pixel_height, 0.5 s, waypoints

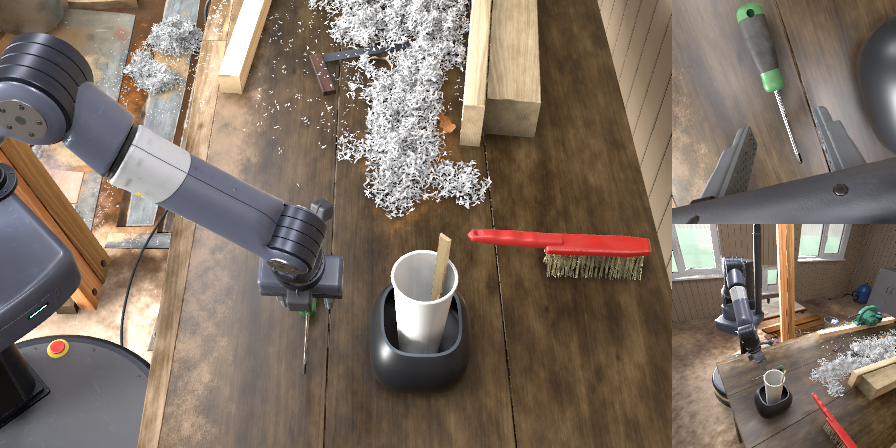R -70 1061 749, 2 96 28, 100 0 -7, 52. Camera 1165, -2 77 64, 100 3 0

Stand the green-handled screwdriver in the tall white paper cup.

R301299095495495501500
